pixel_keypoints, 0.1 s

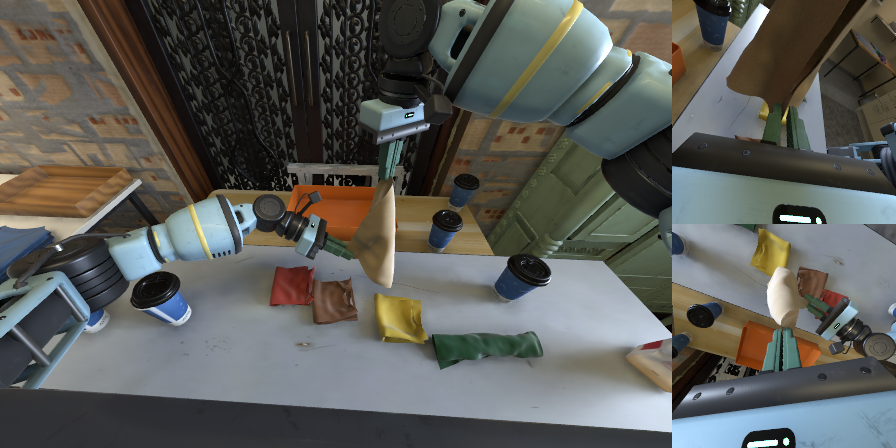R 93 -97 415, -1 71 70, -85 36 -38, 2. L 29 69 546, 88 44 18, -6 48 -88, 9. Base. Head 3 45. Camera 631, 0 -71 -71

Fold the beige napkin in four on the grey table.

R562315499554417502543423496 L466509500511544509511537494 B500500500
